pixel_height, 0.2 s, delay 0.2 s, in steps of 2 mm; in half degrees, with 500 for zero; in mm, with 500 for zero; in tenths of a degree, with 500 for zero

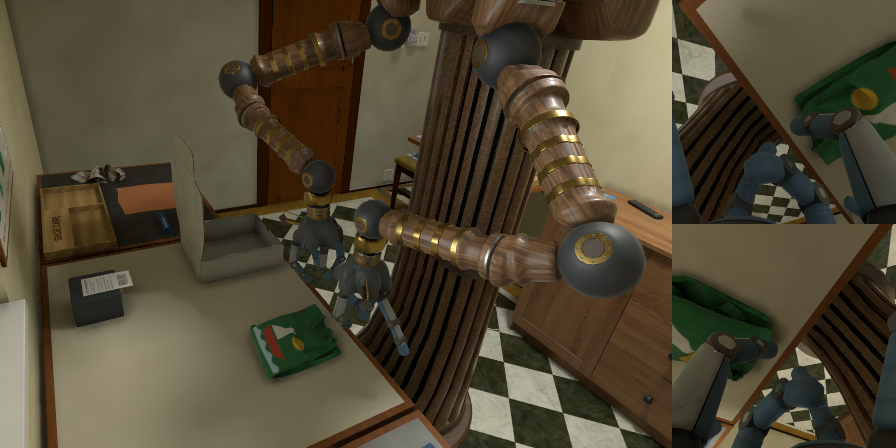R 15 696 1010, 7 100 -6, 96 -5 29, 32, tips 0 -24 177, 146 0 157, 0 27 179, 26 0 113. L 111 695 845, -2 100 9, -71 5 -70, 31, tips 0 24 176, 146 0 157, 0 -27 179, 26 0 113. Base. Camera 1568, 4 47 88, 100 -9 0

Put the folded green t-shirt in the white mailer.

R309265450502520500501t500500499i499500501m500500500r500500499 L352313450499480499501t500501501i500500500m500500500r500500499 B500500500
